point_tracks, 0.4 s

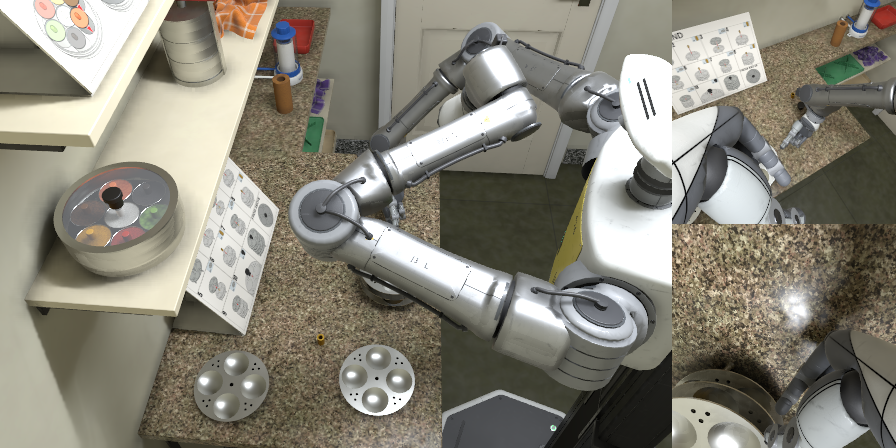R 157 6 1543, 16 91 -39, -2 40 91, 4, tips 16 36 134, 17 65 135, 7 47 80, -11 43 71. L 274 -184 1119, 57 24 78, 82 -10 -57, 13, tips 15 -30 134, 16 -71 136, 7 -47 80, -11 -44 71. Base. Camera 2141, -4 -64 -77
0: (385.0, 185.8, 1.590)
1: (394.1, 223.5, 1.532)
2: (393.1, 227.0, 1.554)
3: (0.016, 0.036, 0.134)
4: (0.017, 0.065, 0.135)
5: (0.007, 0.047, 0.080)
6: (-0.011, 0.043, 0.071)
10: (450.3, 103.1, 1.025)
11: (484.3, 126.3, 1.109)
12: (468.1, 129.6, 1.128)
13: (0.015, -0.030, 0.134)
14: (0.016, -0.071, 0.136)
15: (0.007, -0.047, 0.080)
16: (-0.011, -0.044, 0.071)
base: (0.000, 0.000, 0.000)

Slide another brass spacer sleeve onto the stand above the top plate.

0: (384.2, 184.5, 1.590)
1: (393.4, 222.3, 1.532)
2: (392.3, 225.9, 1.555)
3: (0.016, 0.034, 0.134)
4: (0.016, 0.067, 0.135)
10: (450.1, 103.3, 1.024)
11: (484.2, 126.5, 1.109)
12: (467.8, 129.8, 1.128)
14: (0.016, -0.072, 0.135)
